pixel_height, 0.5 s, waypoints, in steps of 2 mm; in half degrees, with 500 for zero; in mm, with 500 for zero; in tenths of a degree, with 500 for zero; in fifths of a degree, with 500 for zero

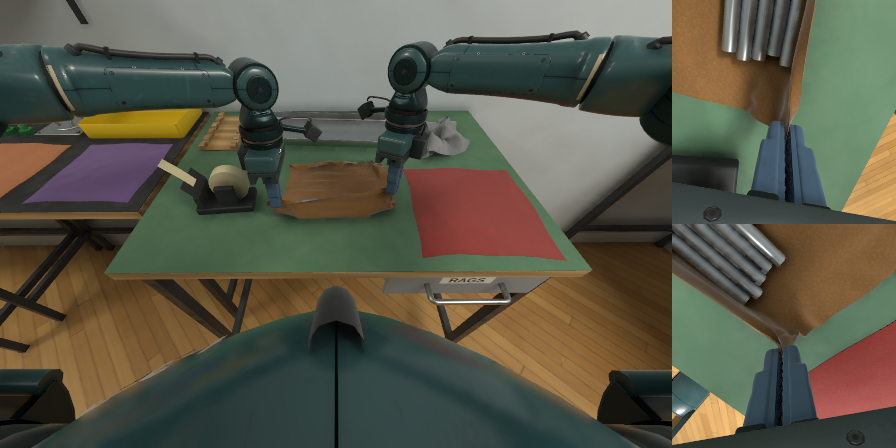R 118 331 380, 1 99 -14, 53 12 84, 2. L -122 344 353, 0 99 -13, 4 -13 -99, 2. Base. Head 0 50. Camera 1228, 0 77 64, 100 0 0

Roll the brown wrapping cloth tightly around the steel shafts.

R390185446498501500498 L276198440501500500503 E501500
